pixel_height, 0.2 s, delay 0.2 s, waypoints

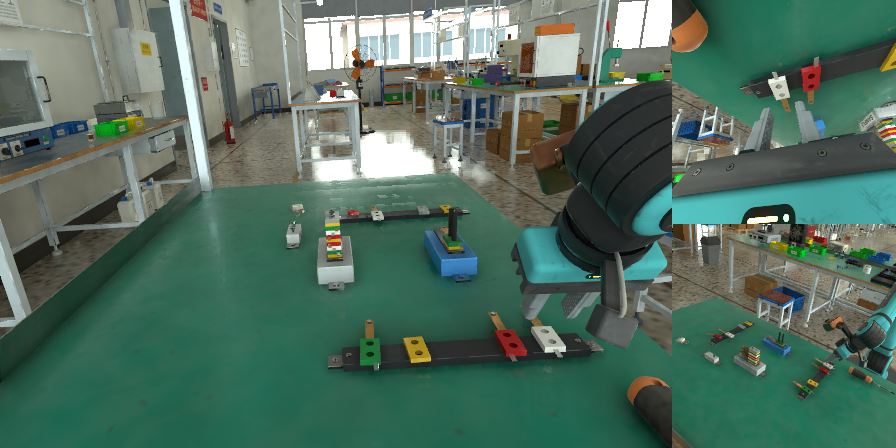R 219 260 425, 2 83 55, -100 0 5, 32. Base. Camera 314, -2 33 94, 100 6 0

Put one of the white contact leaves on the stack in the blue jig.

R547327026500499500500 B500501500
